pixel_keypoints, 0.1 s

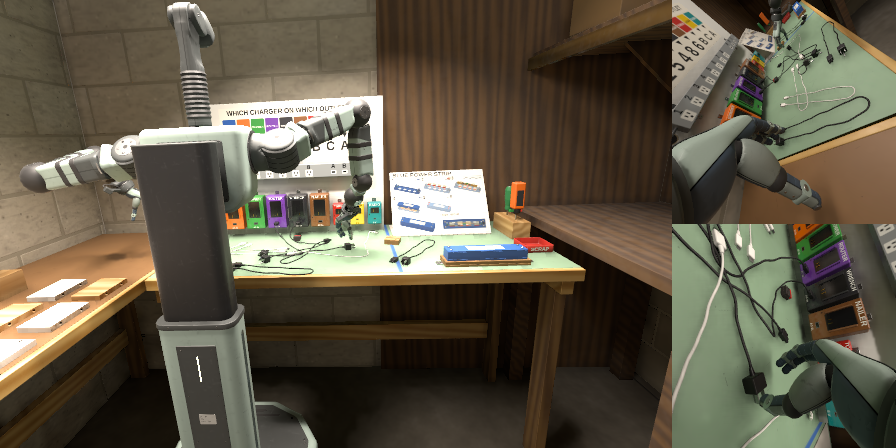R 41 46 1344, 25 89 39, -58 -19 79, 40, tips 12 13 104, 20 66 105, 6 66 105, -9 34 55. L -727 -28 1309, 5 96 26, -92 15 -36, 81, tips 13 10 103, 18 -89 104, 3 -90 105, -11 -90 102. Base. Camera 447, -5 -97 -25

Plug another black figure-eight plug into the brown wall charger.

R502468496t500500500i500500500m500499500r500500499 L306442500297491500326485500 B500500500
